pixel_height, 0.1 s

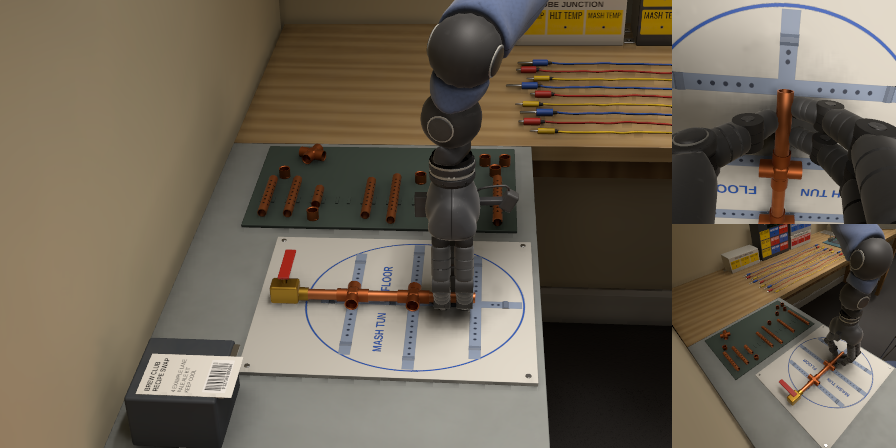R 120 885 1270, 2 100 -1, -11 0 -99, 9, tips 0 -16 176, 15 15 178, -15 15 177. Base. Camera 913, -3 52 85, 100 5 0

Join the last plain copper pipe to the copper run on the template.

R453289029500500500491t500501500i500499499m500499500 B500500500
